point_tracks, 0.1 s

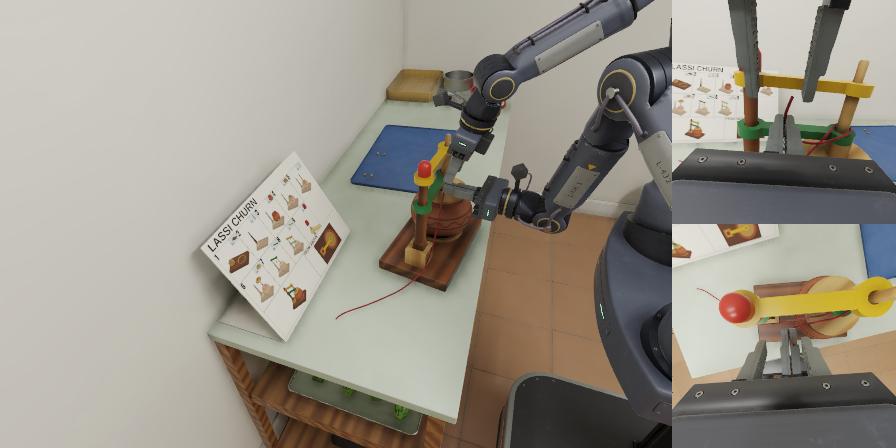R 266 -118 884, -13 67 73, 53 -57 63, 45. L 267 -85 924, -85 -28 46, 53 -57 63, 2. Base. Camera 781, -9 -77 -63
0: (473.0, 125.4, 0.796)
1: (447.4, 178.0, 0.863)
2: (457.2, 163.9, 0.904)
10: (500.5, 199.5, 0.869)
11: (449.4, 184.6, 0.931)
12: (446.2, 189.3, 0.918)
base: (0.000, 0.000, 0.000)

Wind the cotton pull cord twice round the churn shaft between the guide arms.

0: (470.2, 109.1, 0.796)
1: (444.8, 163.1, 0.862)
2: (454.8, 149.5, 0.904)
10: (492.4, 196.8, 0.889)
11: (442.8, 182.5, 0.951)
12: (439.9, 186.7, 0.938)
